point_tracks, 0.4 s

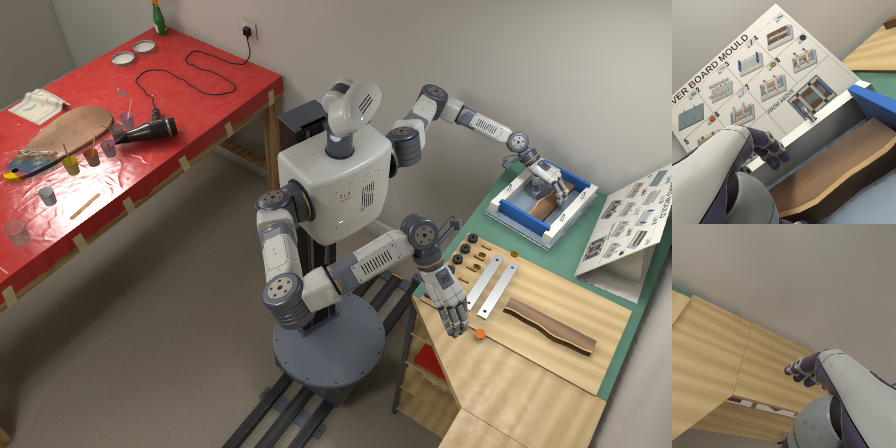R 255 202 1352, -1 67 74, 61 59 -53, 96, tips 15 -12 123, 21 106 124, 4 106 125, -13 107 122, -28 104 102. L 726 -87 1971, 28 81 51, -67 -22 71, 65, tips 15 -7 125, 24 -87 125, 6 -86 126, -10 -41 63, -22 -40 57. Base. Camera 2296, 1 -67 -74
0: (452.1, 278.6, 1.263)
1: (426.9, 293.1, 1.383)
2: (461.9, 326.5, 1.321)
3: (0.015, -0.012, 0.123)
4: (0.021, 0.106, 0.124)
5: (0.004, 0.106, 0.125)
6: (-0.013, 0.107, 0.122)
7: (-0.028, 0.104, 0.102)
10: (544.7, 167.2, 1.910)
11: (536.7, 195.3, 2.001)
12: (559.8, 199.9, 1.941)
13: (0.015, -0.007, 0.125)
14: (0.024, -0.087, 0.125)
15: (0.006, -0.086, 0.126)
16: (-0.010, -0.041, 0.063)
17: (-0.022, -0.040, 0.057)
base: (0.000, 0.000, 0.000)

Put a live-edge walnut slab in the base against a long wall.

0: (452.4, 278.8, 1.263)
1: (427.1, 293.3, 1.382)
2: (462.2, 326.7, 1.321)
10: (551.2, 170.1, 1.902)
11: (545.9, 199.6, 1.987)
12: (569.1, 202.4, 1.924)
15: (0.006, -0.087, 0.126)
16: (-0.010, -0.041, 0.065)
17: (-0.022, -0.040, 0.059)
base: (0.000, 0.000, -0.001)
